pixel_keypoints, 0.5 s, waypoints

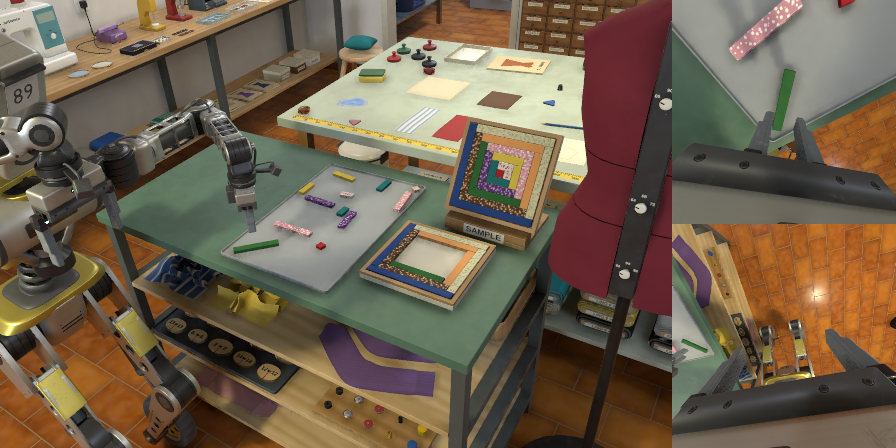R -422 26 1018, 8 82 56, -56 50 -66, 110. L -217 -1 1534, 8 82 56, 18 54 -82, 29. Base. Camera 927, -8 -82 -56

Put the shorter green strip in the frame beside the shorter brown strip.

L412470525420535524418519524
